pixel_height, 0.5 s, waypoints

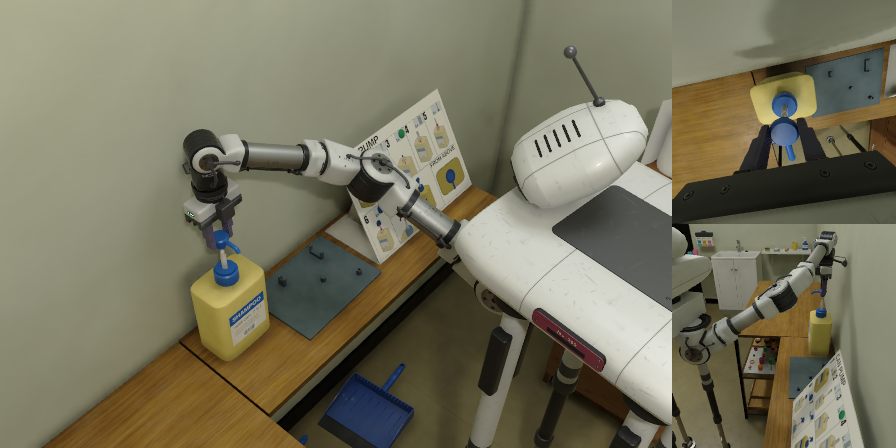R -247 1055 1070, 1 100 1, 64 -1 77, 36. Base. Camera 1377, 0 69 72, 100 1 0

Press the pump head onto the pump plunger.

R219241308499503500490 B500500500
